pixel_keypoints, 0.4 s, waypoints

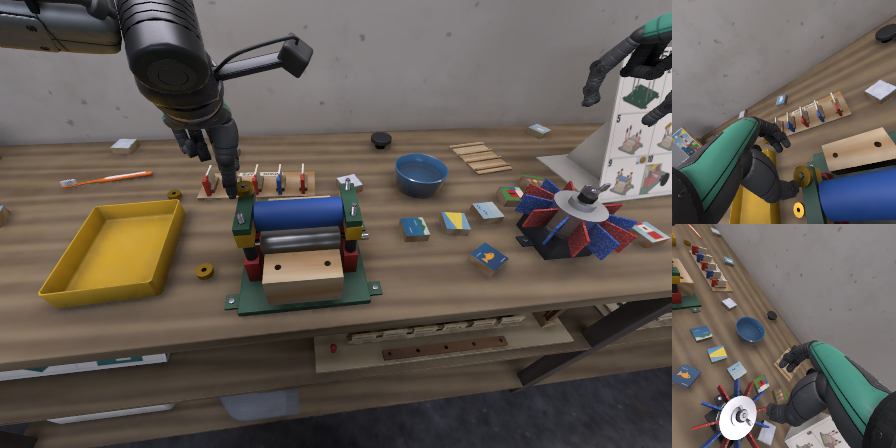R 397 -165 383, -2 70 71, -53 -62 59, 57, tips 15 11 125, 24 82 126, 6 83 126, -10 40 66, -21 40 59. L -155 -74 406, -4 70 71, 37 67 -64, 48, tips 11 -11 124, 24 -74 125, 6 -75 125, -10 -40 66, -21 -39 60. Base. Head -7 36. Camera 393, 2 -70 -71

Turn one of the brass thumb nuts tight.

R860157507816339502751307509t500500500i501500500m500500500r500500500l499500500 L395289539416429545411400520t506486500i500501500m500499500l500500499 B501500500 E499500
